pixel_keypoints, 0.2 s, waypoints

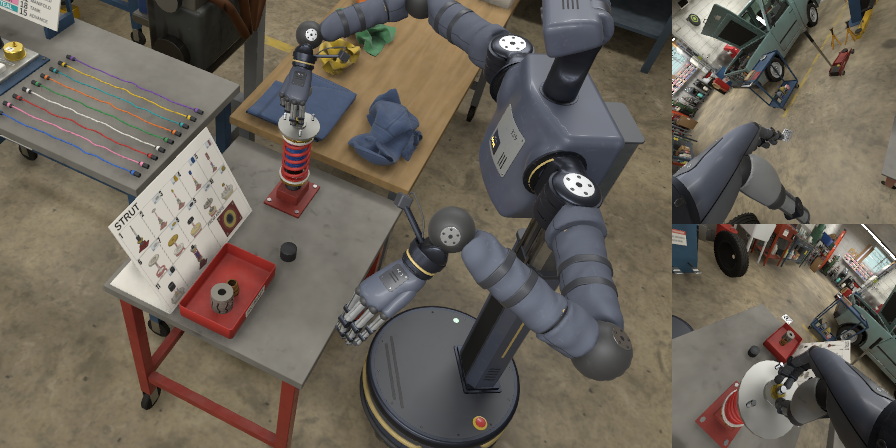R -100 -291 1818, -11 65 75, -23 72 -66, 16, tips 9 32 124, 25 62 125, 6 63 124, -10 41 58, -22 41 53. L 61 157 1147, -11 64 76, 86 -32 40, 96, tips 15 12 123, 21 -106 124, 4 -106 125, -13 -107 122, -28 -104 102. Base. Camera 1512, 11 -65 -76

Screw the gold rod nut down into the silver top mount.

R466288500465332503460350497t505489500i499508500m500507501r500500503l501499504 L545573500 B500500500
